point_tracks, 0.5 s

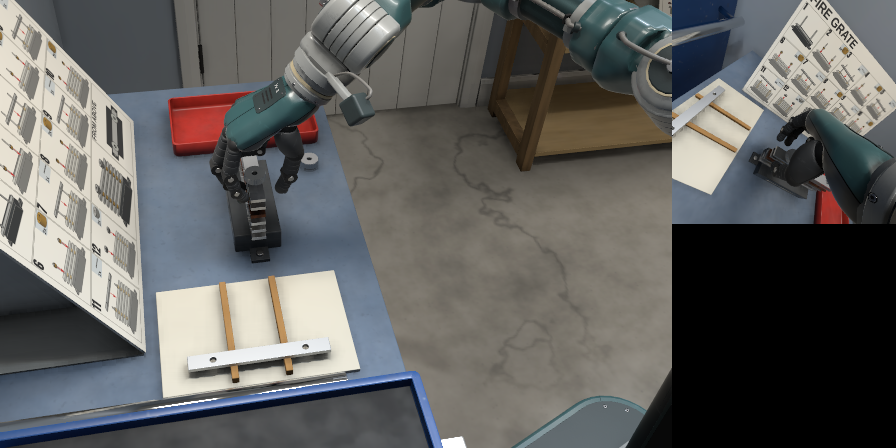R -88 -45 966, -5 70 71, -98 11 -17, 32, tips 15 24 124, 24 70 126, 6 71 125, -10 40 66, -21 39 60. Camera 782, 5 -70 -72
0: (258.2, 103.1, 0.881)
1: (282.2, 182.7, 0.971)
2: (238.2, 187.3, 0.962)
3: (0.015, 0.024, 0.124)
4: (0.024, 0.070, 0.126)
5: (0.006, 0.071, 0.125)
6: (-0.010, 0.040, 0.066)
7: (-0.021, 0.039, 0.060)

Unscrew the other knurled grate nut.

0: (249.2, 87.4, 0.897)
1: (273.4, 169.3, 0.985)
2: (229.6, 169.9, 0.980)
3: (0.015, 0.023, 0.124)
4: (0.024, 0.070, 0.125)
6: (-0.010, 0.040, 0.065)
